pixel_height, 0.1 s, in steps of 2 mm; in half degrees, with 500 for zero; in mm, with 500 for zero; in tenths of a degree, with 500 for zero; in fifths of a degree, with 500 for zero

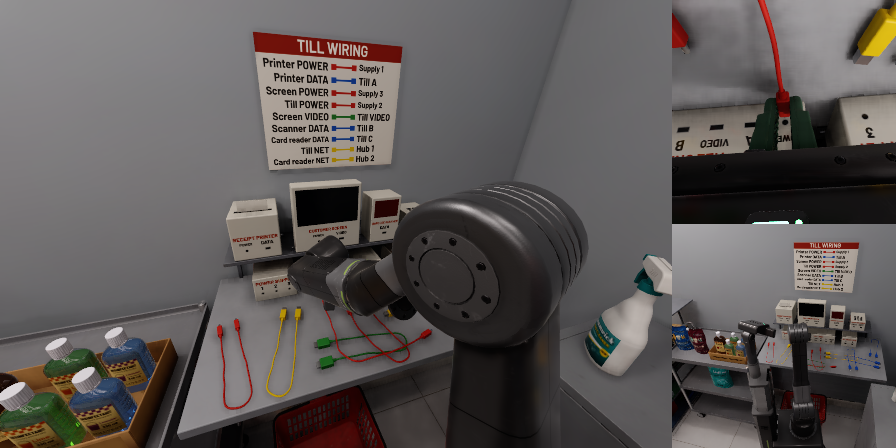R -49 466 549, -14 86 50, -96 0 -28, 11. Base. Head 60 24. Camera 1426, 0 41 91, 100 0 0

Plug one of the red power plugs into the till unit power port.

R319287480500500500489 B500500500 E499500
